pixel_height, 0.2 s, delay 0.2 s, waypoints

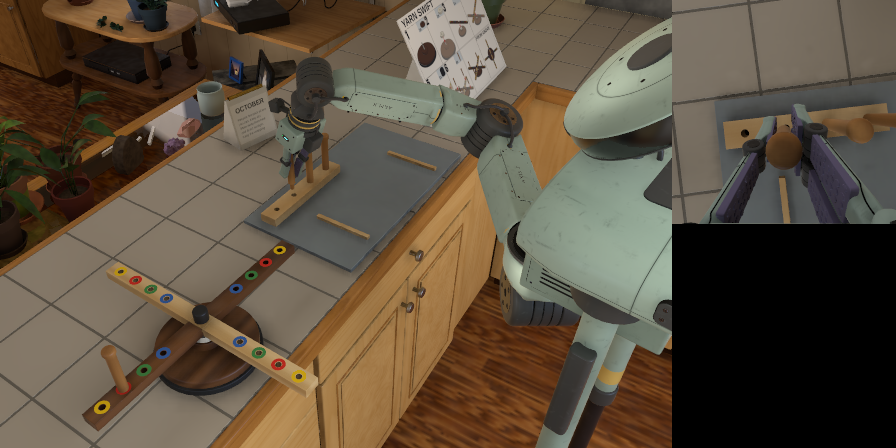R -122 765 1100, -28 93 25, 67 0 74, 14. Base. Camera 869, -2 64 77, 100 3 0

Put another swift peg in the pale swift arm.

R281167115500501500486 B500500500
